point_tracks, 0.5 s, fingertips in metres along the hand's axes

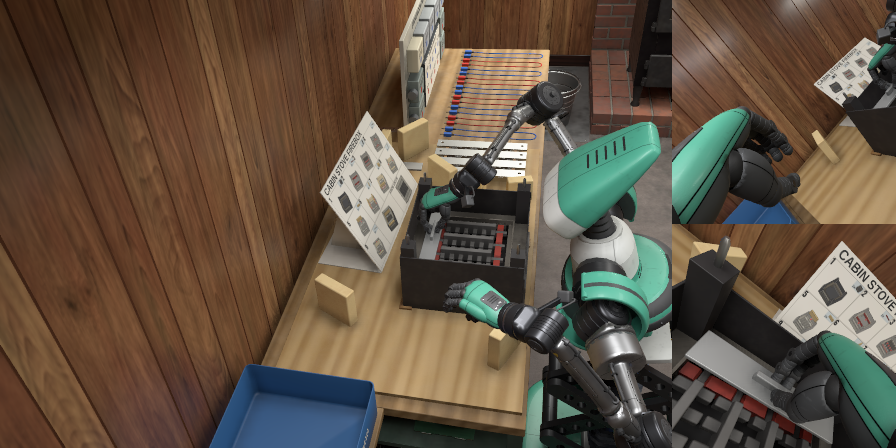R 259 11 1831, 4 77 64, -97 -13 22, 3, tips 15 38 124, 24 56 125, 6 56 125, -10 43 56, -22 42 50. L 262 171 1399, -29 38 88, 59 79 -15, 22, tips 15 -28 124, 20 -66 125, 4 -66 125, -13 -66 122, -27 -68 109. Base. Camera 1360, -11 -77 -63
0: (434.8, 191.2, 1.754)
1: (436.8, 227.8, 1.828)
2: (428.3, 226.7, 1.833)
3 thumb: (0.015, 0.038, 0.124)
4 index: (0.024, 0.056, 0.125)
5 middle: (0.006, 0.056, 0.125)
6 ring: (-0.010, 0.043, 0.056)
7 little: (-0.022, 0.042, 0.050)
10: (492.9, 289.9, 1.293)
11: (470.5, 315.7, 1.396)
12: (457.6, 298.8, 1.402)
13 thumb: (0.015, -0.028, 0.124)
14 index: (0.020, -0.066, 0.125)
15 middle: (0.004, -0.066, 0.125)
16 ring: (-0.013, -0.066, 0.122)
17 little: (-0.027, -0.068, 0.109)
base: (0.000, 0.000, 0.000)

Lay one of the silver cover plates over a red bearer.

0: (439.2, 195.5, 1.759)
1: (436.8, 230.8, 1.838)
2: (429.4, 229.4, 1.841)
3 thumb: (0.017, 0.060, 0.114)
4 index: (0.022, 0.045, 0.121)
5 middle: (0.006, 0.045, 0.120)
7 little: (-0.021, 0.042, 0.051)
10: (493.2, 289.8, 1.293)
11: (470.7, 315.6, 1.396)
12: (457.8, 298.7, 1.402)
13 thumb: (0.014, -0.028, 0.124)
14 index: (0.020, -0.065, 0.125)
